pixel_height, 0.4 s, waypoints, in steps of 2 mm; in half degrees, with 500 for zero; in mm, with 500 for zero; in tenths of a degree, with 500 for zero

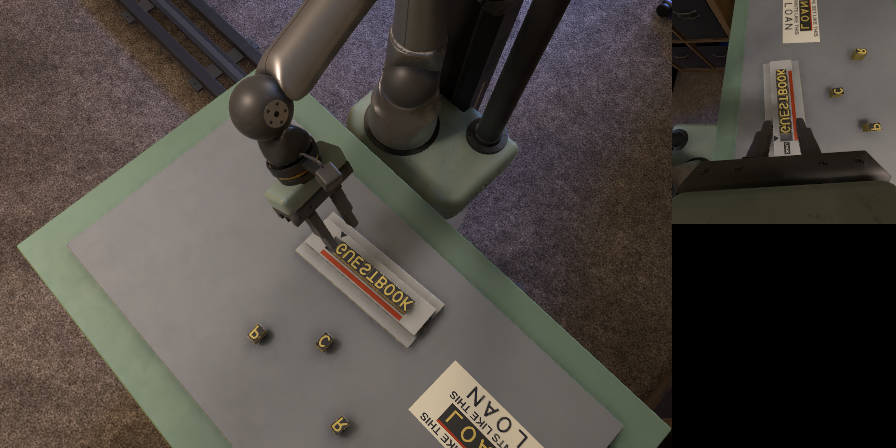R 4 771 297, 42 83 -38, -67 0 -74, 34. Base. Camera 1747, 0 93 37, 100 0 0

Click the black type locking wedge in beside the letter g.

R338228488500500500500 B500489500
